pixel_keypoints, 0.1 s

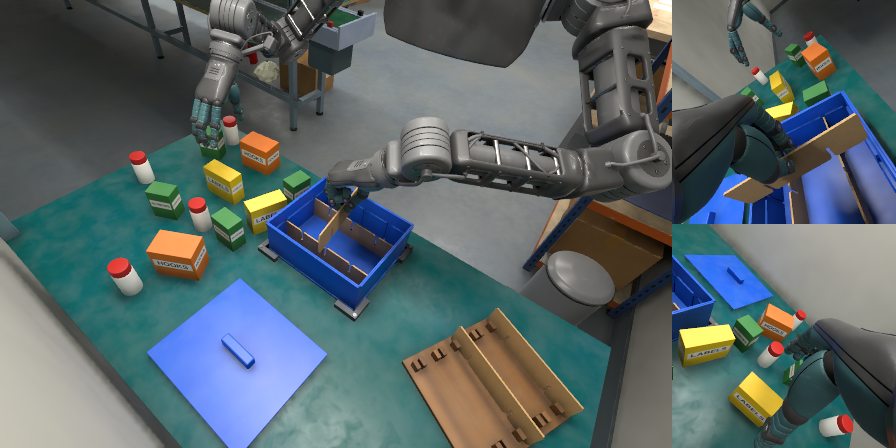R -243 -212 767, -8 67 74, -35 67 -65, 96, tips 15 -12 123, 21 106 124, 4 106 125, -13 107 122. L 18 -36 685, -15 65 74, 88 43 -21, 0, tips 15 -41 124, 25 -53 125, 7 -54 125, -10 -43 56. Base. Camera 630, 8 -66 -74

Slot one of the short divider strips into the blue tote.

R381277500 L518407512511480511502473511t502479491i497511495m498511495r500500500 B500500500
